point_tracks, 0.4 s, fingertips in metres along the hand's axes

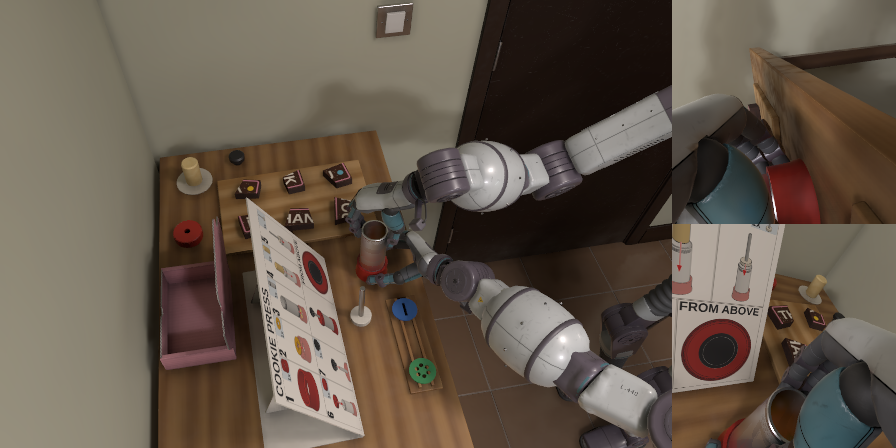R 83 22 1267, 0 63 78, -87 -39 31, 48, tips 21 23 153, 29 92 155, 6 91 155. L 90 90 1353, -86 25 44, -8 79 -61, 63, tips 20 -16 153, 30 -99 155, 5 -99 155. Base. Camera 2022, 0 -60 -80
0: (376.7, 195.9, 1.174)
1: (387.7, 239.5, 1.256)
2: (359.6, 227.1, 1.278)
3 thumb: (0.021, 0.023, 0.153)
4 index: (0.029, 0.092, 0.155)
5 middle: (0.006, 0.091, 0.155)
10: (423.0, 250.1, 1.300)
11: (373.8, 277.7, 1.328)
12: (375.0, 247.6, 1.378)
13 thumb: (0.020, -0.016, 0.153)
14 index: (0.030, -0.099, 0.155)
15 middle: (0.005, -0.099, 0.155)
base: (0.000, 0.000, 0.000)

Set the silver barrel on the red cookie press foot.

0: (376.7, 196.4, 1.175)
1: (386.3, 241.5, 1.254)
2: (360.9, 225.5, 1.282)
3 thumb: (0.022, 0.022, 0.153)
4 index: (0.029, 0.093, 0.155)
5 middle: (0.006, 0.092, 0.155)
10: (422.9, 250.5, 1.300)
11: (373.8, 275.3, 1.332)
12: (374.8, 250.6, 1.373)
13 thumb: (0.023, -0.043, 0.149)
14 index: (0.029, -0.081, 0.153)
15 middle: (0.006, -0.088, 0.152)
